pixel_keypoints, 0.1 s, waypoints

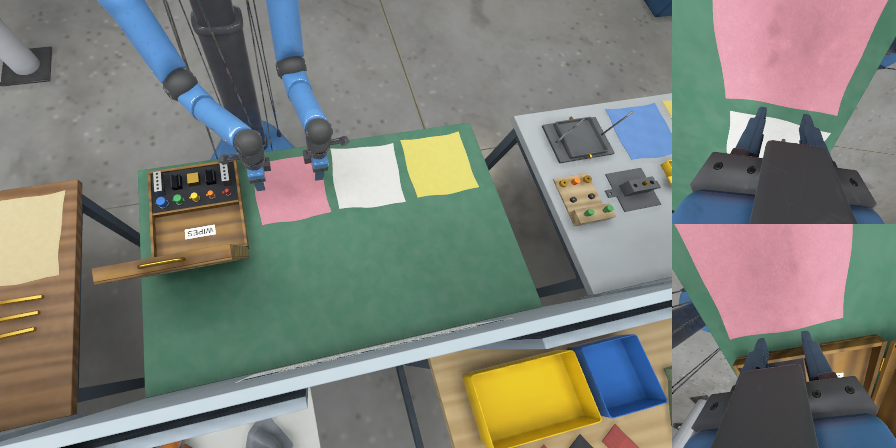R -257 -147 1167, -7 34 94, 20 93 -32, 49. L -63 -186 1194, -7 34 94, -21 -93 32, 49. Base. Camera 1166, 7 -34 -94

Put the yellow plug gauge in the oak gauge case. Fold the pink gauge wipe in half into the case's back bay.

R420419548424431543426457544 L480403547479416543482441544 B500500500
